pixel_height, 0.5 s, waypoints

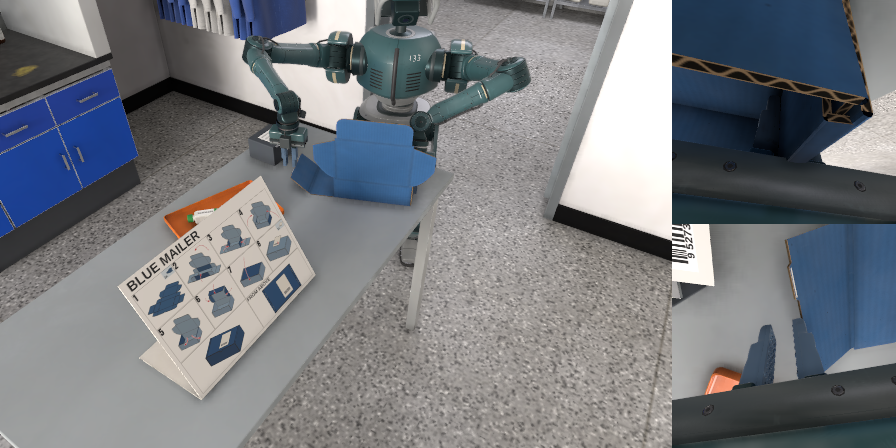R -149 903 1345, -1 100 0, 98 1 -21, 19. L 234 942 1250, -9 88 -46, 98 0 -19, 9. Base. Camera 964, 0 66 76, 100 0 0

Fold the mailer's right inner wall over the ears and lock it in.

R284164046500500498502 L410193007496500501498 B500500500
